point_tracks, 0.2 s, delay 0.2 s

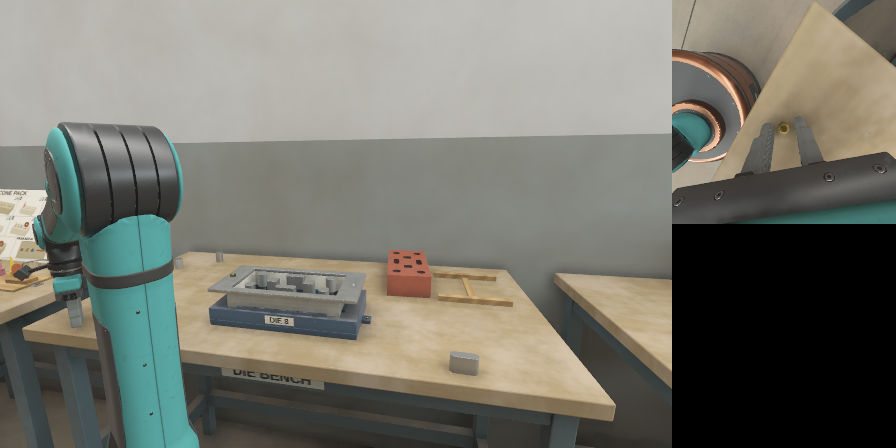R -638 234 811, 1 98 21, -55 -17 82, 27. Camera 408, -1 -98 -21
0: (67.4, 272.0, 0.786)
1: (75.3, 322.1, 0.792)
2: (77.2, 314.3, 0.830)

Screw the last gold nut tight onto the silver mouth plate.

0: (67.2, 270.7, 0.785)
1: (75.8, 318.5, 0.802)
2: (76.6, 315.2, 0.819)
